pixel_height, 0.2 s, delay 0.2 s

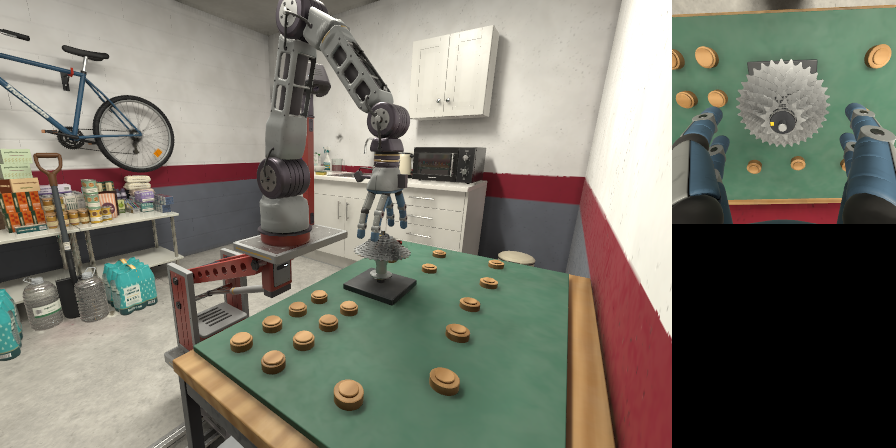R 119 189 719, 0 100 -1, 61 0 79, 126, tips 18 -74 147, 18 74 147, -18 74 147, -18 -74 147. Camera 359, 0 24 97, 100 -1 0

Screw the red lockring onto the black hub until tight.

R384219184500500500479t500515499i500487499m500487499r500513499
